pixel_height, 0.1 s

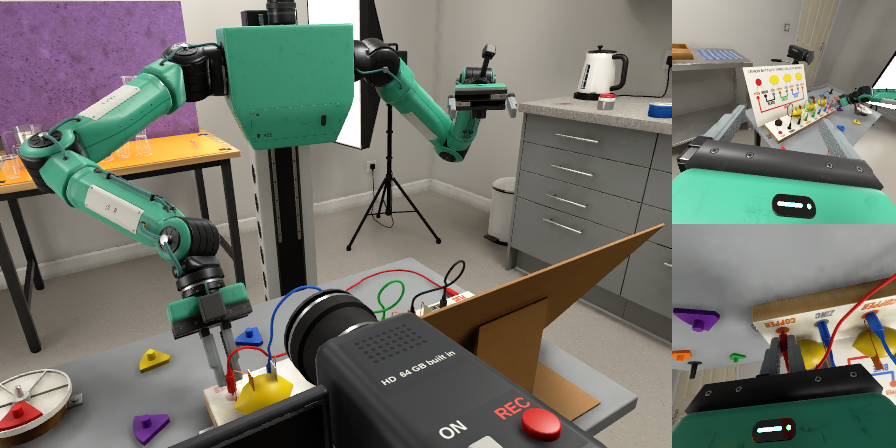R -168 448 527, 32 77 -55, 88 -1 48, 11. L 304 168 994, -19 18 -96, -98 2 20, 110. Camera 507, -1 38 92, 100 3 0

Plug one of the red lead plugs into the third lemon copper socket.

R229379050501500500489 L482111339
